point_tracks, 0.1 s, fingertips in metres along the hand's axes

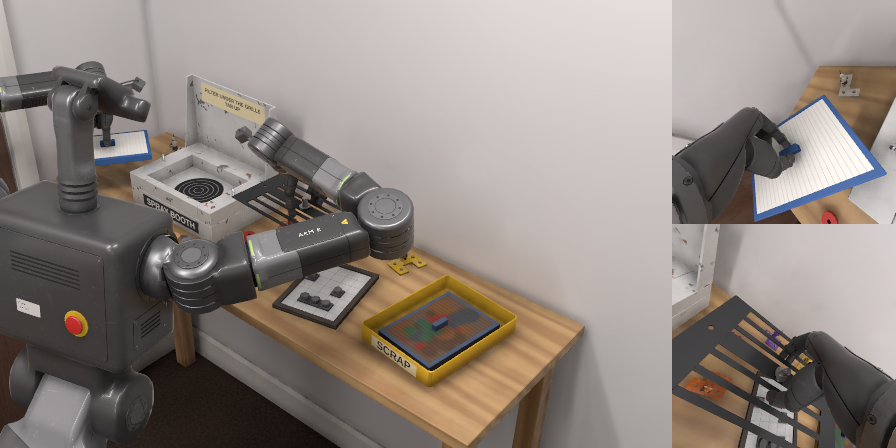R -65 -39 1780, -1 84 54, 66 -40 63, 53, tips 18 12 125, 23 81 125, 6 80 125, -10 43 56, -22 41 51. L -563 -208 2079, -1 84 54, 31 51 -80, 2, tips 15 -34 124, 17 -56 125, 6 -46 63, -10 -43 56, -22 -42 51. Base. Camera 1087, 1 -84 -54
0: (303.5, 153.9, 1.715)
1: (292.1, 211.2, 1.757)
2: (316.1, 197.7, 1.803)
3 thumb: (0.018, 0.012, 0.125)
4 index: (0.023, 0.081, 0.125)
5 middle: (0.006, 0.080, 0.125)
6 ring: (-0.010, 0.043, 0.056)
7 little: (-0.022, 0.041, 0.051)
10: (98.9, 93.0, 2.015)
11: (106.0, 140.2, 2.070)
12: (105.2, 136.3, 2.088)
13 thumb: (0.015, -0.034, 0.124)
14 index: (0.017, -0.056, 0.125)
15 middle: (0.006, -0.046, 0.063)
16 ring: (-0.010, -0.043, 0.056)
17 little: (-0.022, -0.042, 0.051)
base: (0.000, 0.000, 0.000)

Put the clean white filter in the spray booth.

0: (303.6, 153.7, 1.715)
1: (294.6, 209.6, 1.762)
2: (313.7, 198.9, 1.798)
3 thumb: (0.016, 0.034, 0.121)
4 index: (0.023, 0.069, 0.124)
5 middle: (0.006, 0.068, 0.123)
6 ring: (-0.011, 0.042, 0.056)
7 little: (-0.021, 0.041, 0.051)
10: (104.8, 91.4, 2.004)
11: (111.1, 139.0, 2.059)
12: (111.6, 135.4, 2.076)
13 thumb: (0.016, -0.045, 0.120)
14 index: (0.018, -0.045, 0.121)
15 middle: (0.006, -0.045, 0.063)
16 ring: (-0.010, -0.044, 0.056)
